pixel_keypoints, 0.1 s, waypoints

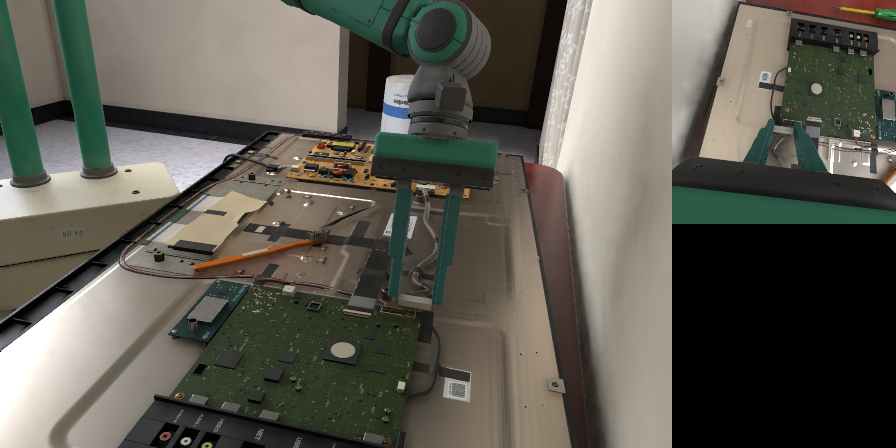R 89 72 588, -13 99 1, -97 -13 22, 36. Camera 377, 3 -90 -43

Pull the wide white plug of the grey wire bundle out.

R595442518590600529573597516
